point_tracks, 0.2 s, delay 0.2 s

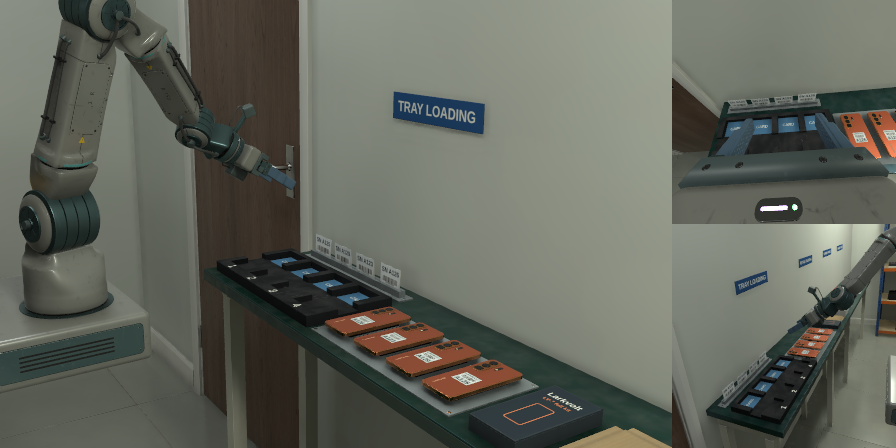R -124 -96 1732, 70 44 57, 53 22 -82, 88. Base. Camera 618, 0 -97 -25
0: (234.1, 151.1, 1.664)
1: (265.7, 174.0, 1.776)
2: (289.3, 182.6, 1.688)
base: (0.000, 0.000, 0.000)

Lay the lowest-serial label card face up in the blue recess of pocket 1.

0: (234.5, 153.1, 1.665)
1: (266.0, 173.8, 1.779)
2: (290.3, 183.1, 1.692)
